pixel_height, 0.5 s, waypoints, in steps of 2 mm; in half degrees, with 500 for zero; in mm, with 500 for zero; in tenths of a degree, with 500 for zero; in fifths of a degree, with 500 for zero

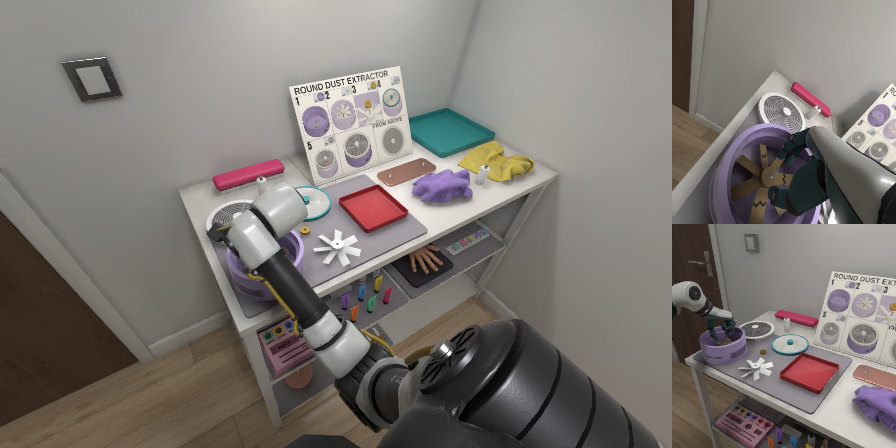R -136 539 472, 0 100 0, -45 0 89, 38, tips 15 20 124, 23 74 126, 6 73 125, -10 40 66, -21 39 59. Base. Head -47 42. Camera 1425, 3 69 72, 100 -4 0

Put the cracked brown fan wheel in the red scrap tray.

R266258426500500500493t500506500i500494500m500494500r500500500l500500500 B500500500 E501500
